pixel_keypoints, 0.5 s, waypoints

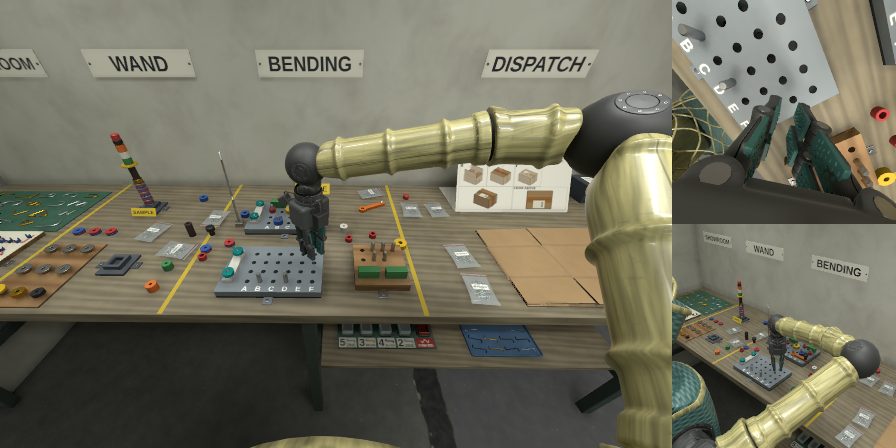R -62 61 658, -1 79 61, 72 -42 56, 19. Base. Head 7 37. Camera 1322, 0 -80 -60

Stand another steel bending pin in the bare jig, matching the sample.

R536457612528515602536506598
